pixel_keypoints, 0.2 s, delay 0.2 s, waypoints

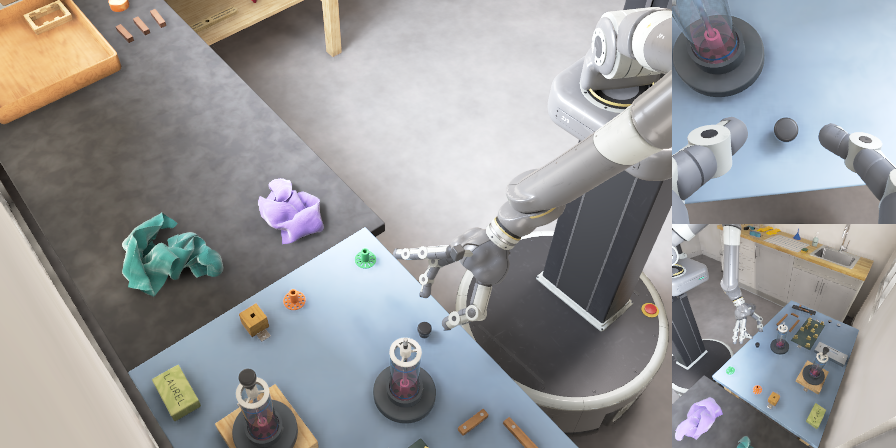R 197 152 1457, -54 71 44, -47 -70 54, 55, tips 0 -41 176, 30 122 159, 0 38 178, -30 124 157. Base. Camera 2192, -6 -61 -79

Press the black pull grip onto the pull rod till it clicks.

R635564519610652518586605520t500499500i500504496m500500500r500500500 B499500500
